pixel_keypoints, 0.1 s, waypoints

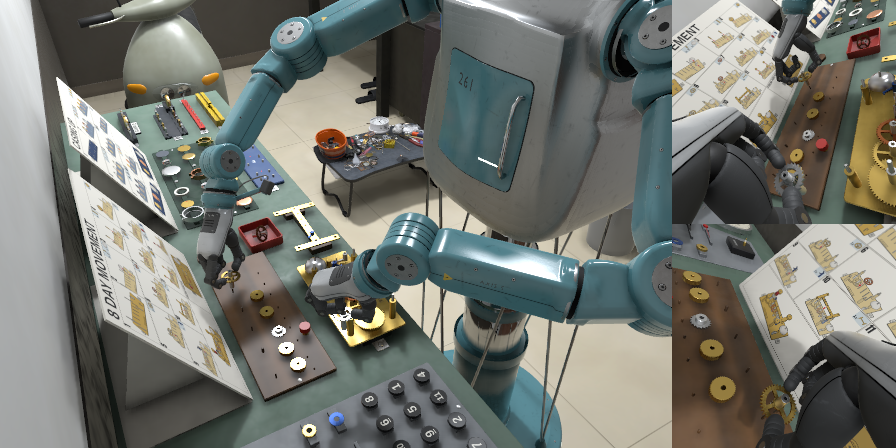R -203 105 1014, 19 83 53, -39 56 -73, 17, tips 17 23 107, 17 67 108, 6 44 67. L 10 143 817, 9 71 70, 96 13 -25, 14, tips 17 -26 107, 18 -65 108, 6 -45 63. Base. Camera 717, -4 -81 -59

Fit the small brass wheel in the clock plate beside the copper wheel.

R373494491396567487389577498t500502498i500495498m500500499 L499562500512639502499635498t500498498i500505498m500500500 B499500500
